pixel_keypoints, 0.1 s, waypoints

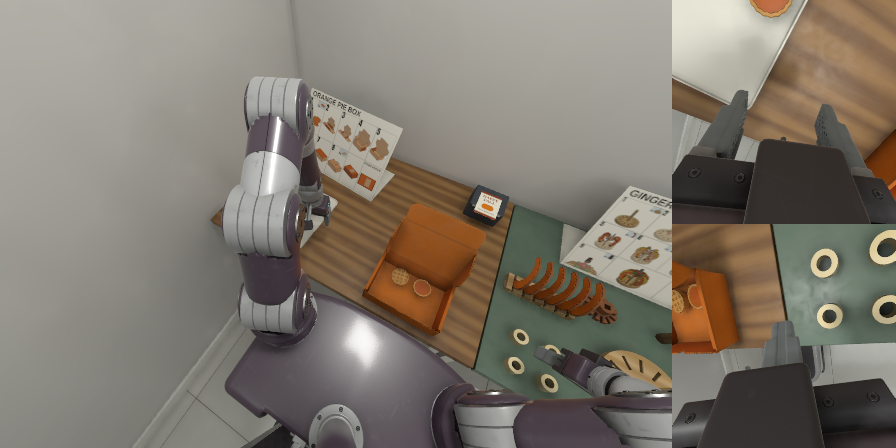R 484 305 596, -9 7 99, 82 57 3, 0. L -67 -19 848, 2 43 90, 97 22 -13, 70. Base. Camera 838, 0 -54 -84

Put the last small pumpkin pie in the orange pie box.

R761736498701689499708696499 L463456512481484517454481508 B501500500
